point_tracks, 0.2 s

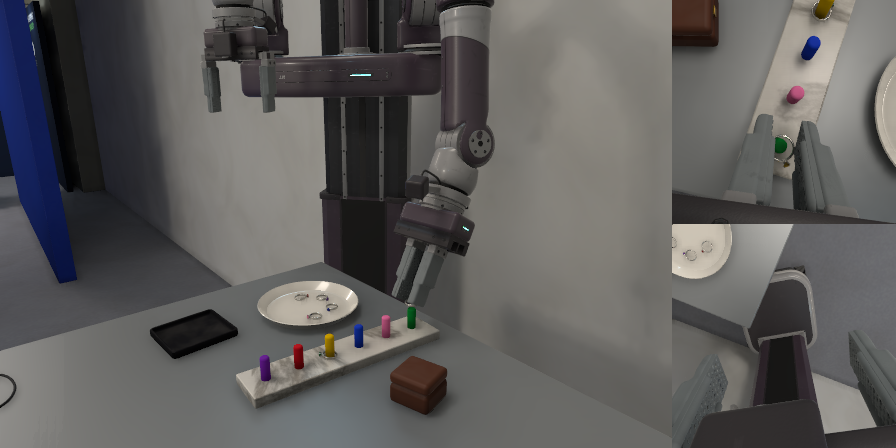R -162 -204 865, 3 96 29, -94 -7 32, 94. L 103 97 702, -35 93 -5, -65 -21 73, 19. Camera 366, -3 -96 -29
0: (234.3, 29.1, 0.830)
1: (270.3, 103.9, 0.847)
2: (211.4, 104.1, 0.883)
10: (438.6, 212.0, 0.709)
11: (398.7, 288.4, 0.716)
12: (420.0, 296.9, 0.688)

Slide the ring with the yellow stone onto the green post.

0: (234.2, 29.2, 0.830)
1: (270.2, 103.9, 0.847)
2: (211.3, 104.2, 0.884)
10: (438.8, 215.0, 0.709)
11: (401.0, 292.2, 0.714)
12: (417.9, 299.1, 0.691)
